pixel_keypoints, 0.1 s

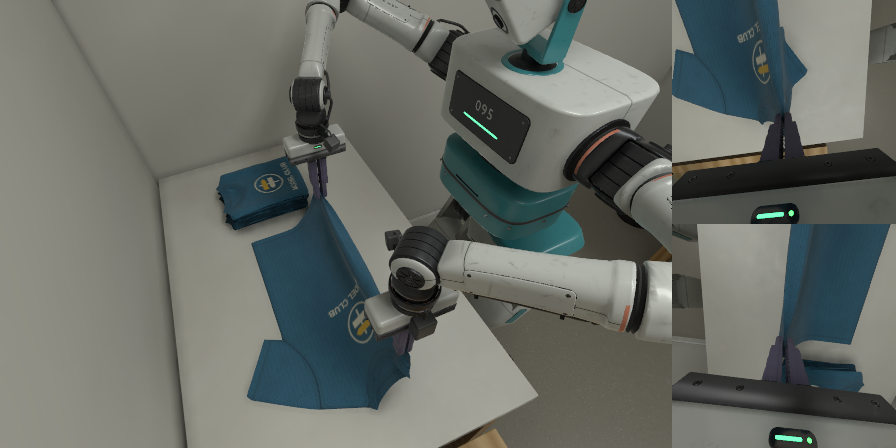R -39 -80 896, 5 67 74, -93 31 -21, 6. L 117 212 630, 6 66 75, 93 -31 21, 4. Base. Camera 747, -6 -66 -75

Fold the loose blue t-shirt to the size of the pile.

R479390497490446498477452497 L573629493571675493561680495 B500500500
